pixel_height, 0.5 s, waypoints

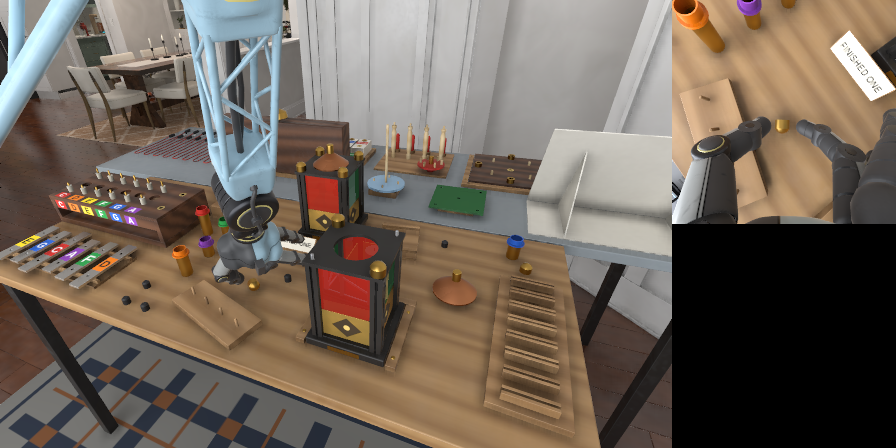R -202 488 606, -20 88 44, 88 -4 47, 34, tips 0 -30 176, 30 124 157, 0 27 178, -30 125 157. Base. Camera 541, -2 53 85, 100 4 0

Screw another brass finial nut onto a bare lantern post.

R253282024500500500501t500499500i500500501m500500500r500501499 B500500500
